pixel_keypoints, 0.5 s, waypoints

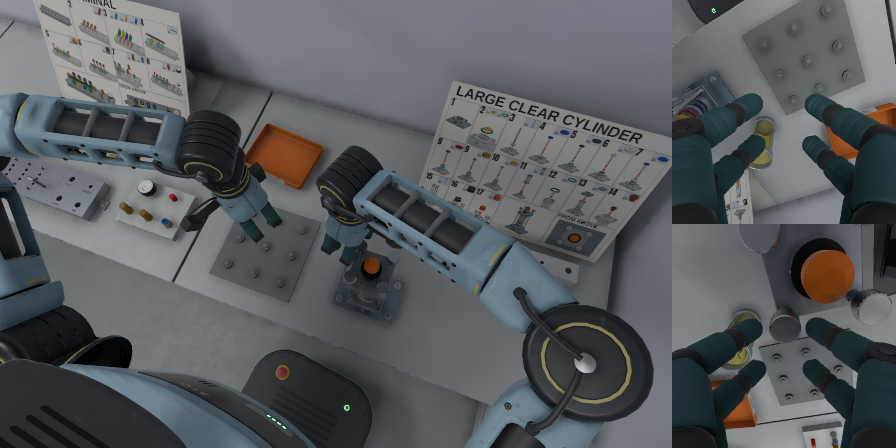R 29 27 712, 5 37 93, -55 78 -29, 30, tips 18 -23 131, 19 23 131, -19 23 131, -19 -23 131. L -141 -10 686, 5 37 93, -68 -67 31, 29, tips 18 23 131, 19 -23 131, -19 -23 131, -19 23 131. Base. Camera 886, -5 -38 -93

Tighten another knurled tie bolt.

R515482501519513496511531505t500512500i500488500m500489500r500511500 L398442500408475501427505499t500500500i500500500m500500500r500500500 B500500500
